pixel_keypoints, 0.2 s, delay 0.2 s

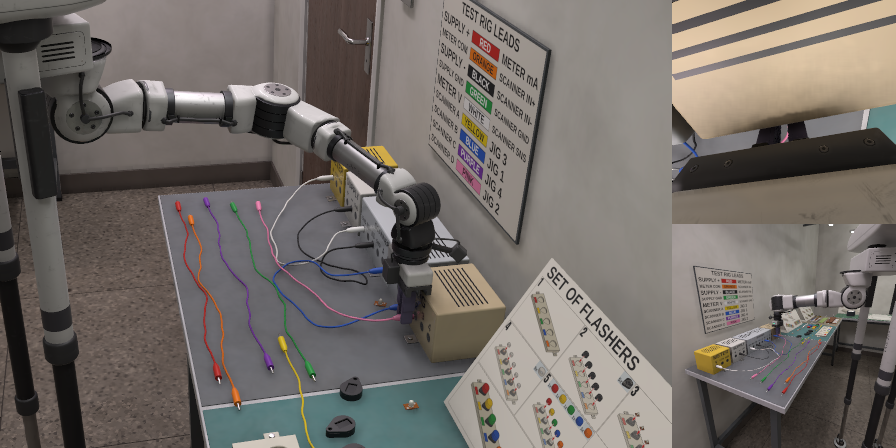R 125 164 1607, -5 88 47, 26 47 -85, 10. Base. Camera 946, 5 -88 -47

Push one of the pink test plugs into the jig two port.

R579547502572627500576636505 B500500500
